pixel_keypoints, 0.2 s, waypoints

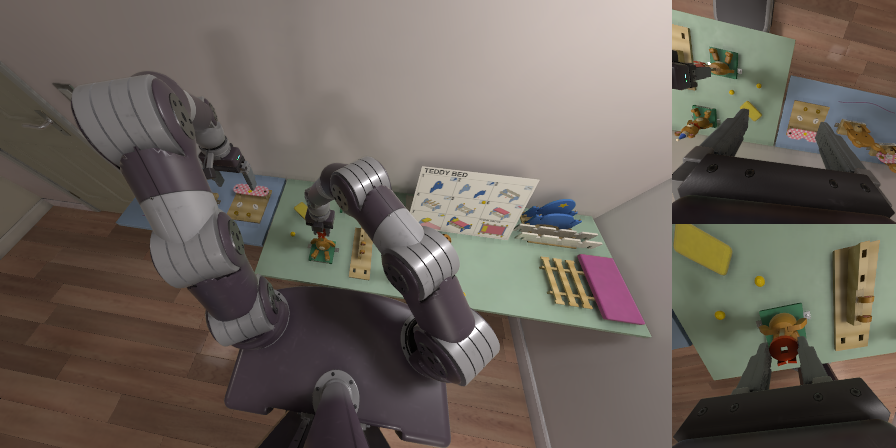R -53 27 855, 0 50 87, 99 14 -8, 38. L -304 -126 684, 0 51 86, -99 -12 7, 94. Base. Camera 909, 0 -51 -86

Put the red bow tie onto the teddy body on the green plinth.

R482484505479508503491511505 L383391499383434499418440499 B500499500
